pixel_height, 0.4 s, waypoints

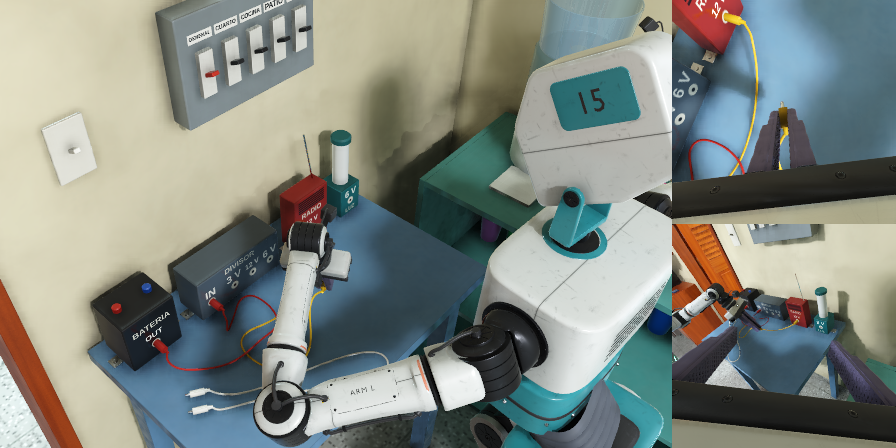R 463 717 1156, -92 39 -8, 9 39 92, 128. L -12 1033 941, 11 90 43, 97 0 -23, 11. Base. Camera 1111, 1 68 74, 100 -1 0

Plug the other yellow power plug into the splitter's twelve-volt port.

R559100394 L301279075500443501489 B500500500
